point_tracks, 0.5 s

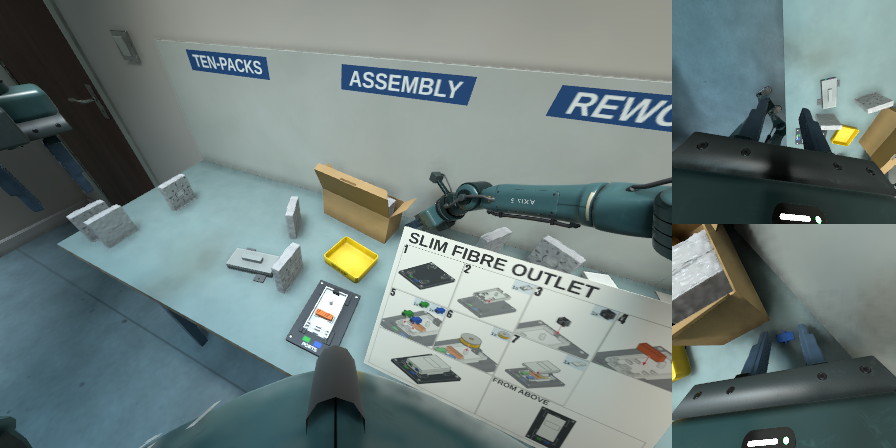R 232 -2 723, -34 28 90, 81 -40 43, 39. L -382 -45 339, 1 73 69, 64 -53 56, 45. Base. Head 0 43. Camera 524, 0 -73 -68
0: (444.1, 208.7, 0.616)
1: (407.2, 226.4, 0.711)
2: (420.5, 218.4, 0.736)
10: (-31.9, 96.5, 0.257)
11: (85.9, 180.4, 0.357)
12: (26.1, 201.9, 0.321)
base: (0.000, 0.000, 0.000)
head: (-0.001, 0.750)

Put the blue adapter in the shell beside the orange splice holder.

0: (442.5, 212.1, 0.624)
1: (406.2, 229.1, 0.719)
2: (419.4, 221.1, 0.744)
10: (-32.0, 96.5, 0.257)
11: (85.8, 180.4, 0.357)
12: (26.0, 201.9, 0.321)
